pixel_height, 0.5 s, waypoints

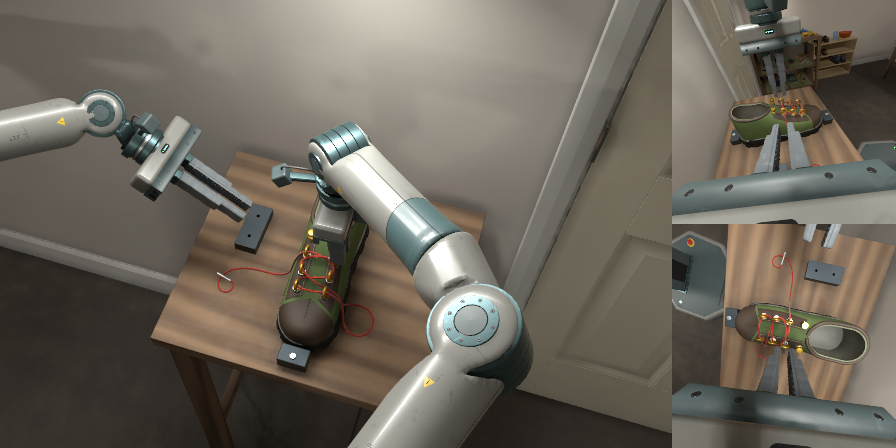R 12 1141 654, 0 100 0, 27 0 96, 13. L -148 1115 717, 80 50 -34, -39 0 -92, 13. Base. Camera 1279, 1 85 53, 100 -1 0

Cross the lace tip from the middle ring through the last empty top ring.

R343260111500501501500 L239207164 B500500500
